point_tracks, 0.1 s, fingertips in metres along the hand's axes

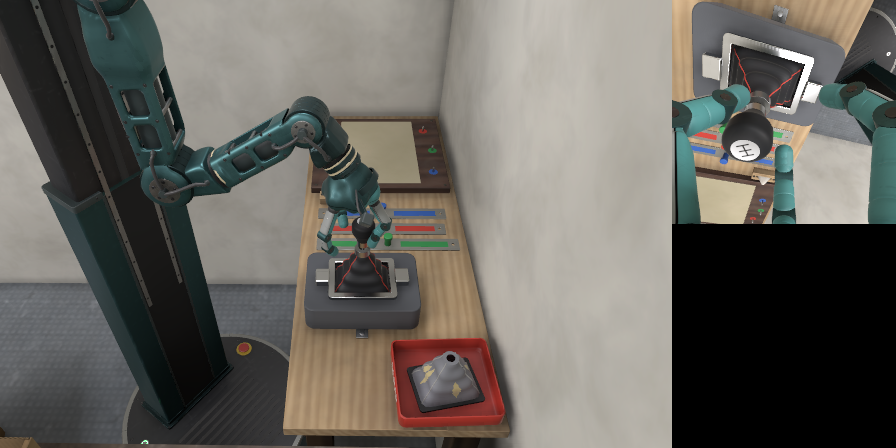R 25 23 983, 1 74 68, -97 -17 20, 66, tips 0 -40 152, 36 21 153, -37 21 152. Base. Camera 883, -1 -74 -67
0: (349.5, 184.2, 0.902)
1: (372.0, 240.0, 0.974)
2: (326.2, 231.8, 0.991)
3 thumb: (0.000, -0.040, 0.152)
4 index: (0.036, 0.021, 0.153)
5 middle: (-0.037, 0.021, 0.152)
base: (0.000, 0.000, 0.000)

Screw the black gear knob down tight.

0: (363.6, 173.6, 0.915)
1: (380.2, 228.4, 0.990)
2: (343.6, 223.3, 1.001)
3 thumb: (0.000, -0.035, 0.151)
4 index: (0.028, 0.017, 0.151)
5 middle: (-0.031, 0.018, 0.151)
